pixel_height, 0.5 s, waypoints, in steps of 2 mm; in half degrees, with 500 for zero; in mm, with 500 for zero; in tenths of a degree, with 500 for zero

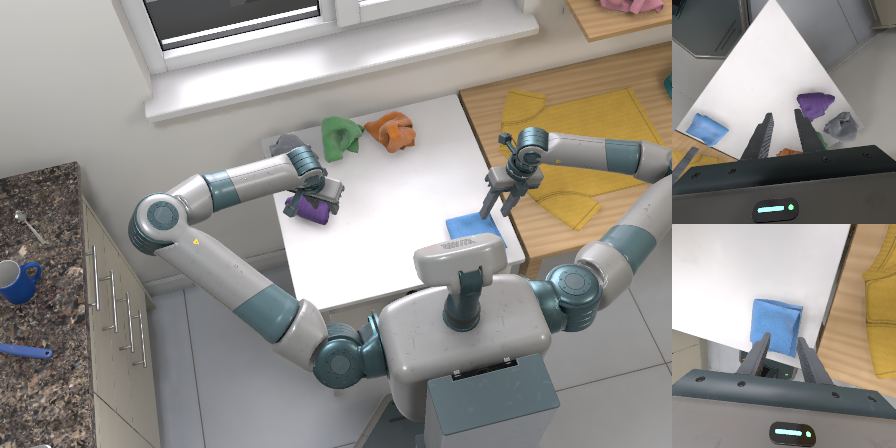R 275 1660 1034, -25 97 -7, 93 26 25, 50. L -151 1535 995, 10 97 24, -93 0 38, 40. Base. Camera 2536, -7 85 52, 100 8 0

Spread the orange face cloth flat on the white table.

R469166445556463496488 L324205501500500500500 B500500500
